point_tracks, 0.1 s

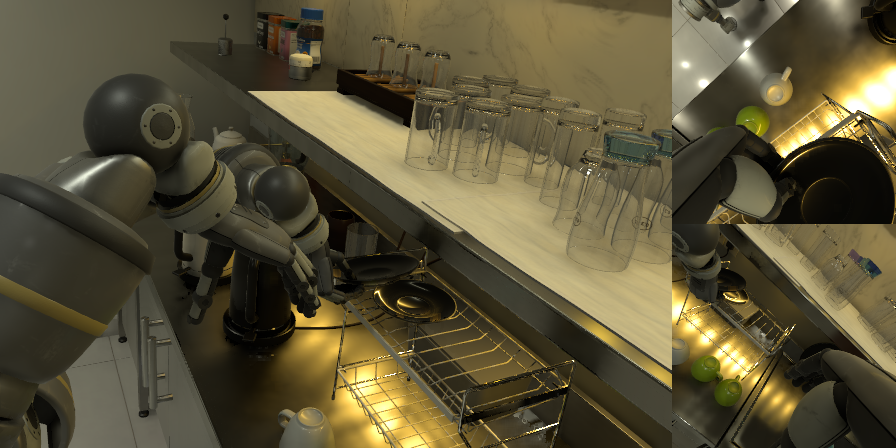R -80 75 560, -10 91 39, 89 -9 44, 81, tips 13 -10 103, 18 89 104, 3 90 105, -11 90 102, -24 88 86. L 27 83 932, 79 22 57, 35 -93 -13, 0, tips 15 -42 99, 16 -53 105, 3 -51 104, -11 -46 102, -23 -49 92. Camera 1628, 10 -91 -39
0: (254.9, 182.7, 0.513)
1: (194.6, 313.2, 0.538)
2: (298.7, 296.6, 0.582)
3: (0.013, -0.010, 0.103)
4: (0.018, 0.089, 0.104)
5: (0.003, 0.090, 0.105)
6: (-0.011, 0.090, 0.102)
7: (-0.024, 0.088, 0.086)
10: (287.3, 263.1, 0.864)
11: (354.7, 271.0, 0.931)
12: (350.1, 282.9, 0.934)
13: (0.015, -0.042, 0.099)
14: (0.016, -0.053, 0.105)
15: (0.003, -0.051, 0.104)
16: (-0.011, -0.046, 0.102)
17: (-0.023, -0.049, 0.092)

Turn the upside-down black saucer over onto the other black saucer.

0: (254.7, 182.8, 0.513)
1: (194.5, 313.3, 0.538)
2: (298.5, 296.7, 0.582)
10: (288.7, 264.0, 0.870)
11: (357.2, 271.5, 0.934)
12: (352.2, 282.8, 0.938)
13: (0.015, -0.066, 0.082)
14: (0.016, -0.026, 0.091)
15: (0.004, -0.041, 0.100)
16: (-0.011, -0.045, 0.102)
